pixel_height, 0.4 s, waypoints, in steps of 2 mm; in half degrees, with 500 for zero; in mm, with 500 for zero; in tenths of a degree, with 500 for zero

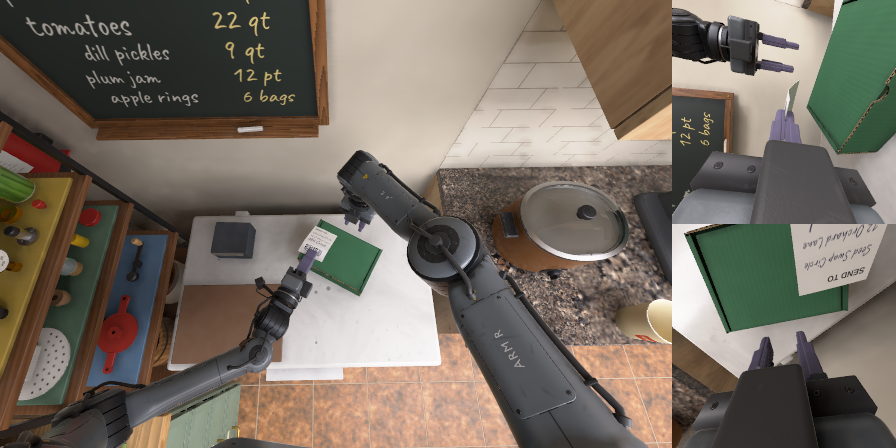R 58 814 319, -6 99 -11, -88 0 48, 35. L -70 782 210, 42 20 88, -9 98 -18, 0. Base. Camera 1828, 0 93 36, 100 0 0

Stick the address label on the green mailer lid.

R354222507500500500500 L336253509499501500501 B500500500
